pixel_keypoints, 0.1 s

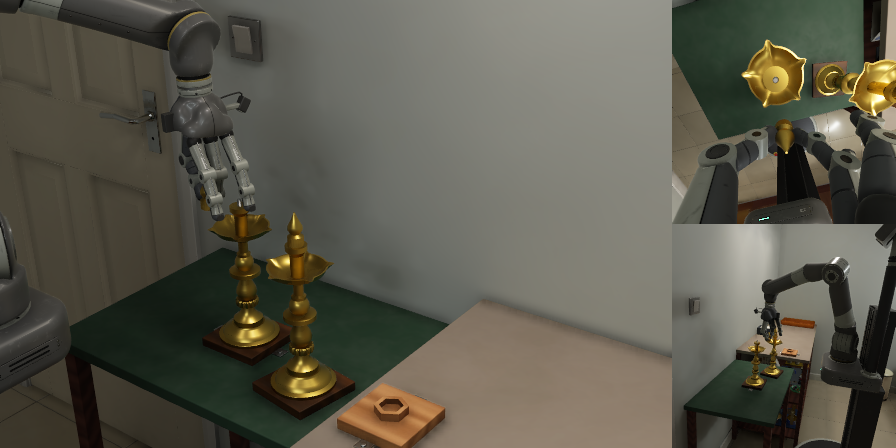R -225 -58 1758, 6 93 37, 57 28 -78, 16, tips 0 -20 175, 30 95 176, 0 19 178, -30 95 176. Base. Camera 1002, -3 -91 -41

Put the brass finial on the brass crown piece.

R373337506377433503385437510t500518493i500500500m500472487r500500500 B500500500
